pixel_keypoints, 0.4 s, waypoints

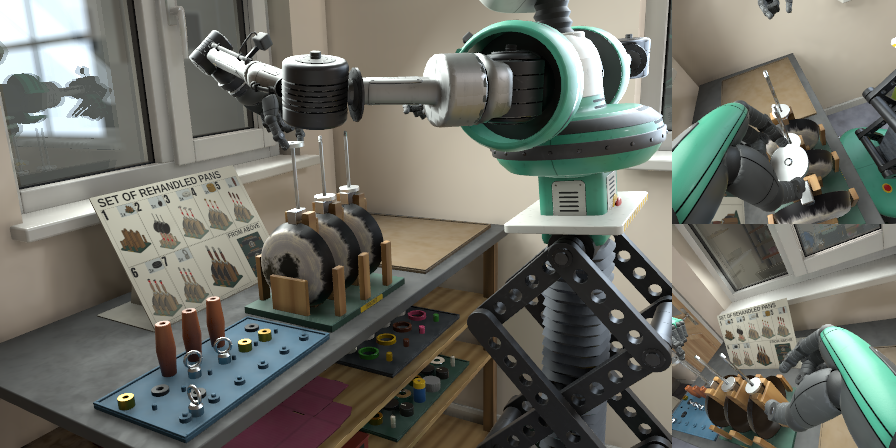R 193 -271 1450, -47 67 -58, -82 -10 56, 21, tips 14 22 125, 15 72 126, 6 43 74, -10 40 66, -22 39 59. L -86 -162 1196, 39 92 6, -50 26 -83, 25, tips 16 -19 124, 16 -72 125, 6 -45 62, -10 -43 56, -22 -42 51. Base. Camera 490, -6 -97 -25

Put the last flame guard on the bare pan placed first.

R599288500587328500572329500t500500500i500500500m500500500r500500500l500501500 L434335513454421518463417507t500483497i502516496m500501501r500500500l501501500 B500500500
